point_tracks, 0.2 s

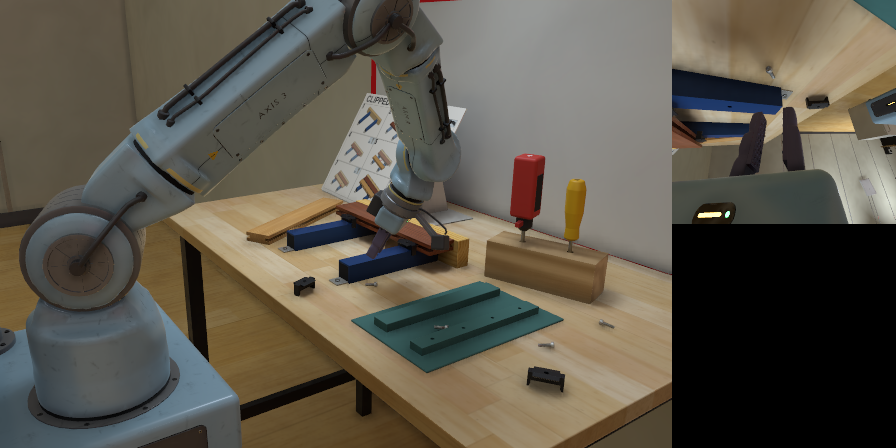R 66 44 1028, -41 80 45, -39 29 -87, 21. Base. Camera 431, 0 -95 -31
0: (406.0, 191.2, 0.974)
1: (377.5, 244.8, 1.046)
2: (369.5, 252.6, 1.010)
base: (0.000, 0.000, 0.000)

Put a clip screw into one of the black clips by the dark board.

0: (406.0, 191.0, 0.975)
1: (377.4, 244.8, 1.046)
2: (369.4, 252.4, 1.010)
